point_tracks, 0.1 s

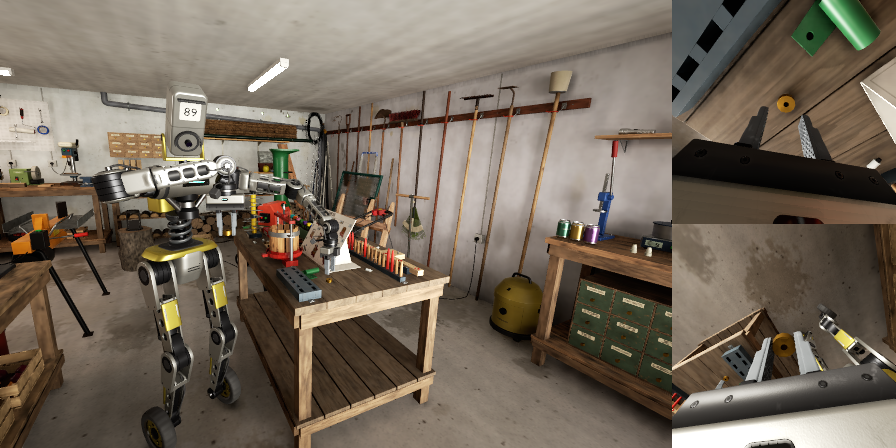R -348 24 999, -3 98 21, -98 2 -22, 29. L -29 215 1458, -2 98 21, 46 -18 87, 44. Base. Camera 1346, 3 -98 -21
0: (224.6, 193.2, 0.973)
1: (234.3, 230.4, 1.004)
2: (218.3, 230.8, 0.993)
10: (329.4, 244.3, 1.433)
11: (332.0, 267.0, 1.486)
12: (325.6, 271.1, 1.430)
base: (0.000, 0.000, 0.000)

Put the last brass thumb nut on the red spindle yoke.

0: (224.7, 193.2, 0.973)
1: (229.7, 230.4, 1.001)
2: (223.1, 230.6, 0.997)
10: (328.8, 249.0, 1.443)
11: (331.4, 271.3, 1.496)
12: (325.0, 275.6, 1.441)
